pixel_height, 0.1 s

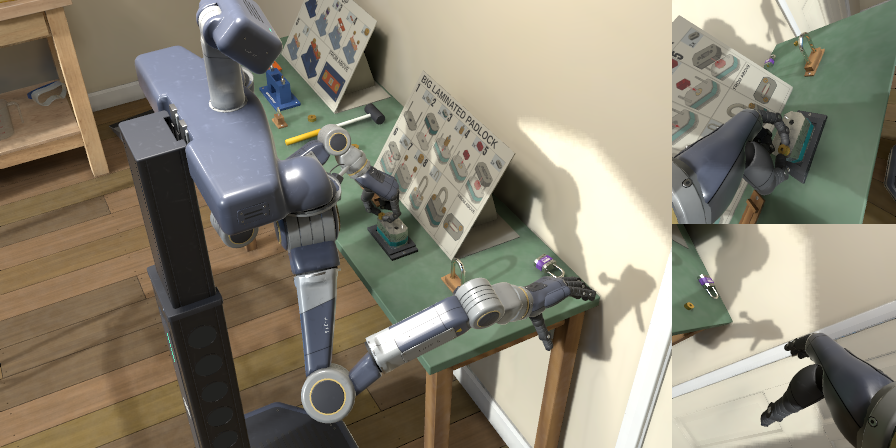R 372 1163 1080, 57 82 -5, 59 -37 71, 96, tips 15 -12 123, 21 106 124, 4 106 125, -13 107 122, -28 104 102. L 48 1290 1551, 0 100 1, -97 0 26, 0, tips 9 -35 107, 25 -57 109, 6 -44 69, -10 -42 62, -22 -40 56. Base. Camera 1346, -3 64 77, 100 5 0

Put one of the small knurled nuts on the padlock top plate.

R563318183t500500500r500500500 L381217055500500500502t497501499i504498499m500500499r500500501l501500499 B500500500
